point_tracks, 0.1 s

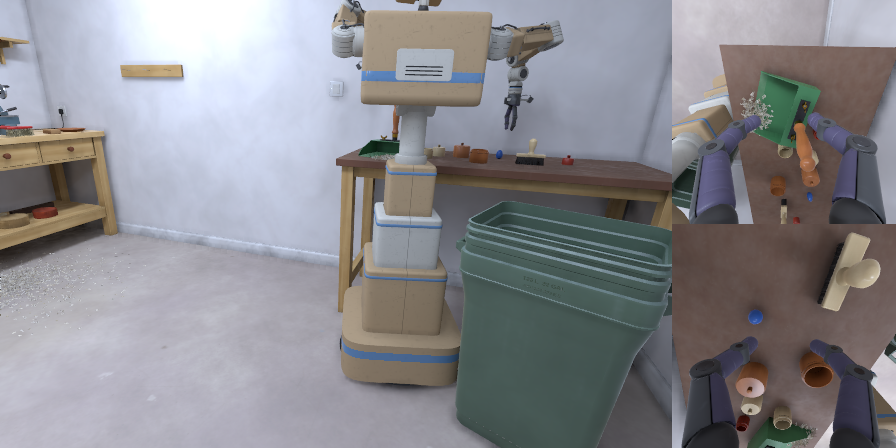R 832 -466 1752, -2 95 31, -12 31 -94, 61, tips 0 -39 146, 0 39 147. L 178 -648 1816, -3 95 32, 26 -30 92, 55, tips 0 36 146, 0 -35 147. Base. Camera 1116, 2 -95 -32
0: (512.6, 99.5, 1.715)
1: (505.6, 125.4, 1.790)
2: (511.1, 126.4, 1.714)
3: (0.000, -0.039, 0.146)
4: (0.000, 0.039, 0.147)
10: (372.4, 66.5, 1.778)
11: (372.1, 92.9, 1.850)
12: (369.5, 92.4, 1.781)
13: (0.000, 0.036, 0.146)
14: (0.000, -0.035, 0.147)
base: (0.000, 0.000, 0.000)

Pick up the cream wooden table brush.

0: (512.7, 99.5, 1.715)
1: (505.6, 125.5, 1.791)
2: (511.2, 126.4, 1.714)
4: (0.000, 0.038, 0.146)
10: (372.5, 66.5, 1.778)
11: (372.2, 92.9, 1.850)
12: (369.6, 92.4, 1.781)
14: (0.000, -0.036, 0.147)
base: (0.001, -0.004, -0.096)
